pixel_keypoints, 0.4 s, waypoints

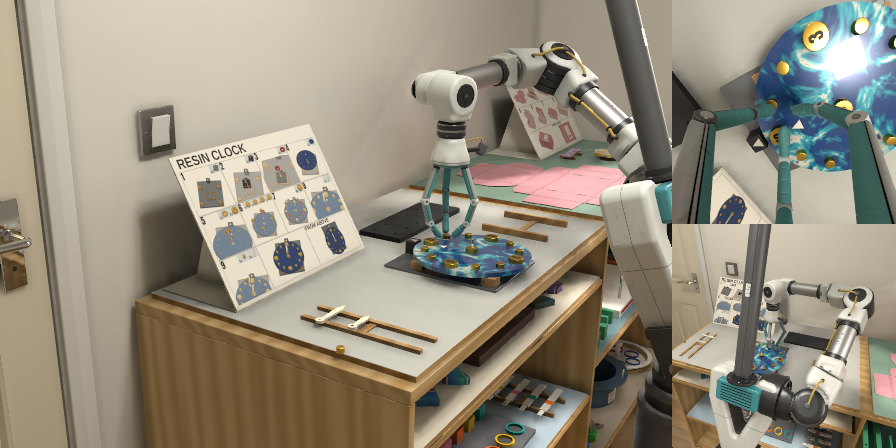R 236 14 1669, 0 95 30, -4 30 -95, 25, tips 0 -19 200, 16 9 199, -16 10 200. Base. Camera 1418, 0 -95 -30

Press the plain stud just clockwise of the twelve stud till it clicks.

R611439505609516503610524507t500500500i500500500m500500500 B500500500
